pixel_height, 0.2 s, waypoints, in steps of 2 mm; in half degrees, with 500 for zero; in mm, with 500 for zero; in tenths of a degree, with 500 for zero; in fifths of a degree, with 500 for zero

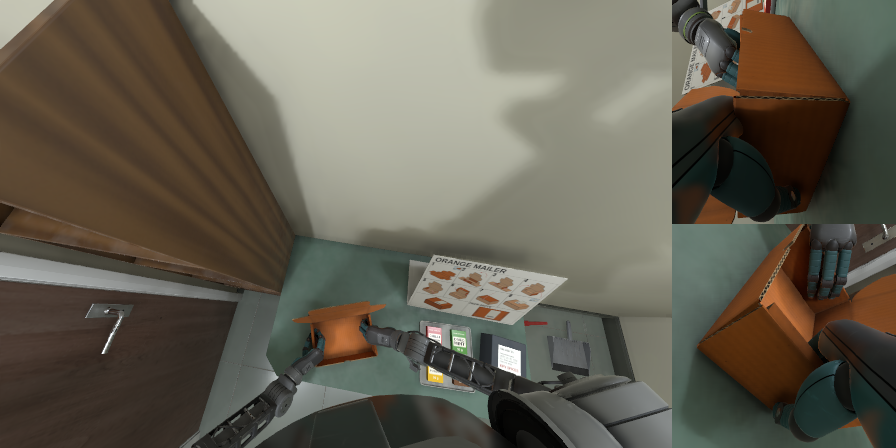R 141 968 -59, -6 92 38, -100 -4 -7, 4, tips 15 46 121, 20 64 124, 4 66 124, -13 67 121. L -86 959 -90, -5 62 78, -98 14 -17, 5, tips 15 -37 124, 21 -57 124, 4 -58 125, -13 -61 121. Base. Head -12 69. Camera 1810, 0 93 36, 100 0 0

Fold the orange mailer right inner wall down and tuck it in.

R371325421507500502496t505520490i500487495m501491496r501492498 L313335424503500501495t500486495i500505498m500506498r500503499 B500500500
